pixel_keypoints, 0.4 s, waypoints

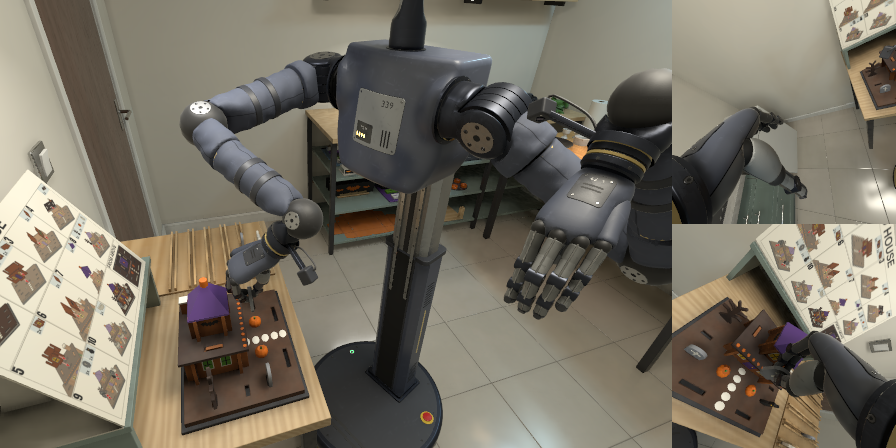R -178 143 778, -14 63 77, -93 18 -31, 2, tips 16 39 125, 24 56 125, 7 55 126, -11 42 56, -22 42 51. L 250 63 464, -3 84 54, 73 -34 58, 96, tips 15 12 123, 21 -106 124, 4 -106 125, -13 -107 122, -28 -104 102. Base. Camera 731, 3 -84 -54

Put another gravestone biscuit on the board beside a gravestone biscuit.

R401634398410675409401677411t501514495i499495498m499493497r500500500l501499500 L735445499 B500500500
